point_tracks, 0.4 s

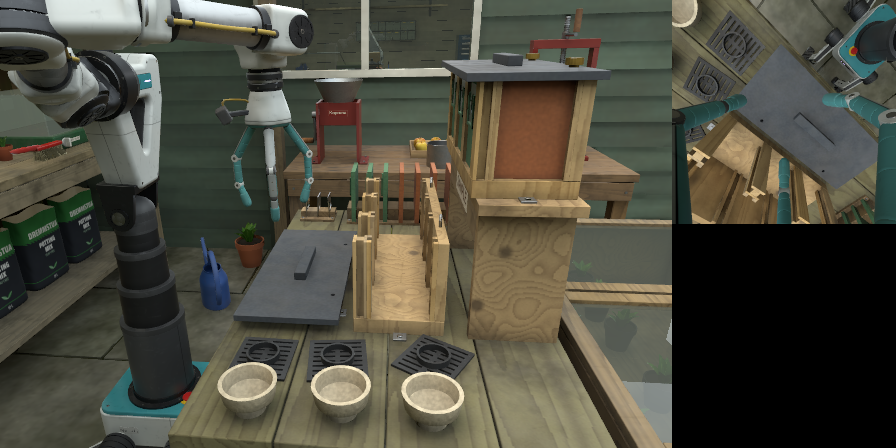R -111 -37 880, 4 93 36, -11 -36 93, 105, tips 0 -58 200, 52 30 200, -51 30 200. Base. Camera 500, -2 -93 -36
0: (269.1, 137.7, 0.836)
1: (274.5, 214.5, 0.821)
2: (274.9, 192.7, 0.938)
3: (0.000, -0.058, 0.200)
4: (0.052, 0.030, 0.200)
5: (-0.051, 0.030, 0.200)
base: (0.000, 0.000, 0.000)

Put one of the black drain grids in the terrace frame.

0: (257.9, 191.4, 0.778)
1: (267.9, 269.7, 0.779)
2: (262.1, 248.6, 0.861)
3: (0.000, -0.039, 0.200)
4: (0.035, 0.020, 0.200)
5: (-0.035, 0.020, 0.200)
